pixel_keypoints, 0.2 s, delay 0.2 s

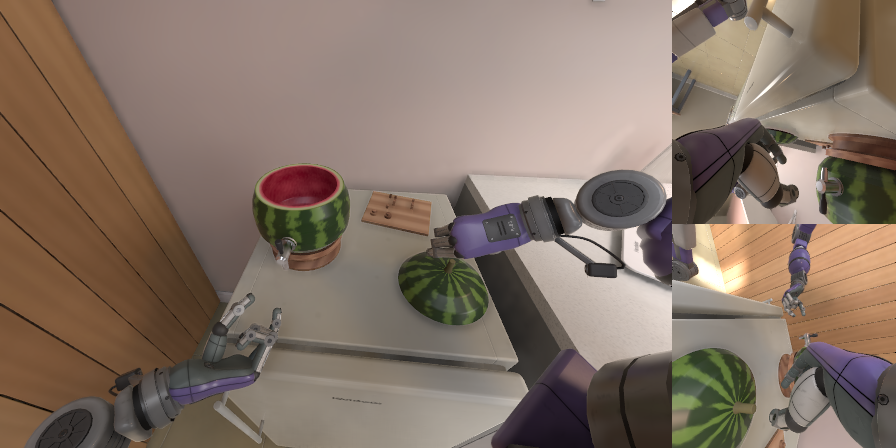R 203 47 456, -18 22 96, -96 16 -21, 20, tips 15 23 124, 15 72 126, 7 44 75, -10 40 66. L -119 136 389, 41 -81 41, -77 -55 -33, 20, tips 15 -23 124, 15 -72 125, 6 -44 74, -10 -41 66. Base. Head -33 41. Camera 452, 0 -76 -66

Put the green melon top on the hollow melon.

R689565473634552485615560480t500500500i501501500m500500500r500500500 L379748501415618503435632499t500500500i500500500m500500501r500500500 B500500500
